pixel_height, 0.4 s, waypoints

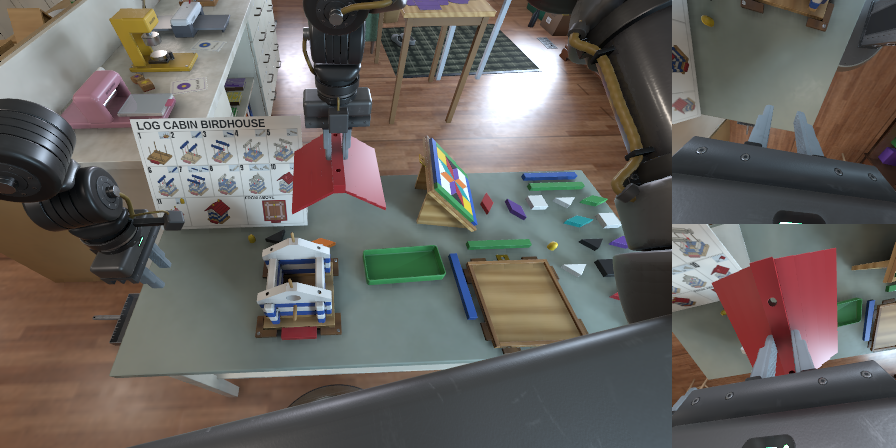R 2 379 450, 0 100 0, 100 0 5, 21. L -325 485 241, 1 100 0, 4 0 -100, 30. Base. Head -12 54. Camera 692, 0 81 59, 100 0 0

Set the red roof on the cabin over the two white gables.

R310188304500501500491 L130283202500500500500
